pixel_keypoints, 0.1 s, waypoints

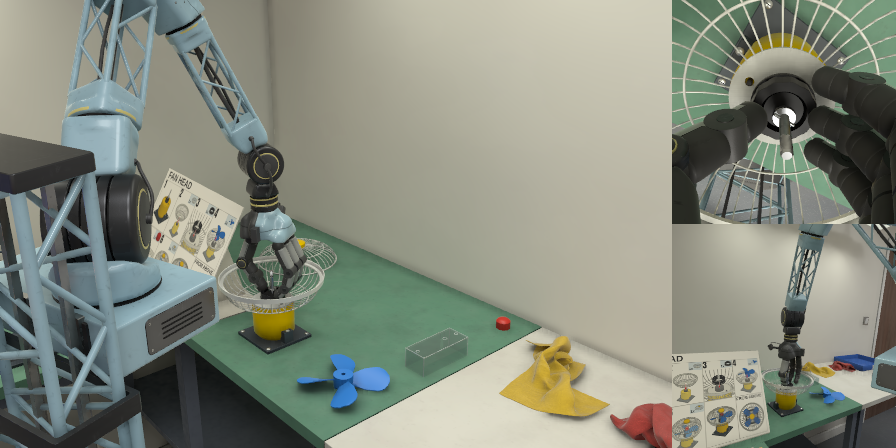R -142 131 1592, 5 94 34, 95 6 -31, 30, tips 0 -24 173, 30 28 178, 0 28 177, -30 28 177. Base. Camera 807, -2 -94 -35

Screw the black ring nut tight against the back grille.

R431513504429584511443595493t500495502i500500500m500500500r500499500 B501500500
